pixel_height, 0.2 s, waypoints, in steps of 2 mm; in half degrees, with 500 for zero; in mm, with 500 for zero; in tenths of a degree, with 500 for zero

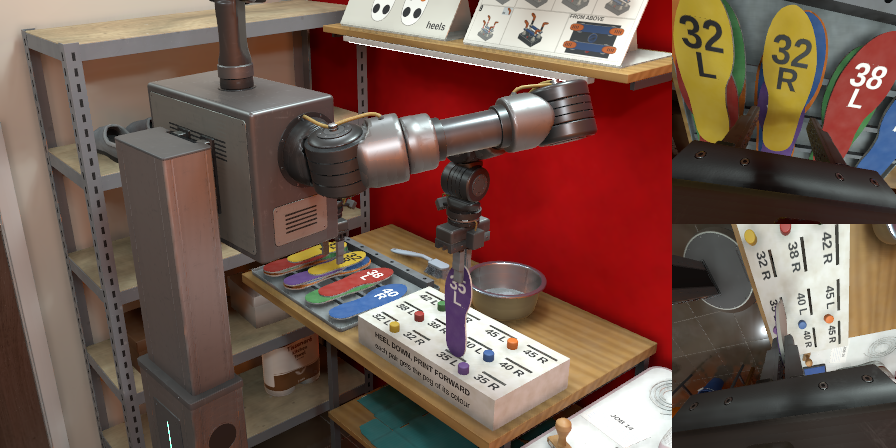R 235 710 1396, -1 100 0, 81 1 59, 4. L -42 915 1955, 0 100 0, 54 0 -84, 67. Base. Camera 1722, -1 39 92, 100 4 0

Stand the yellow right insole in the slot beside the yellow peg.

R460277503500500500496 L332256401500501499500 B500500500
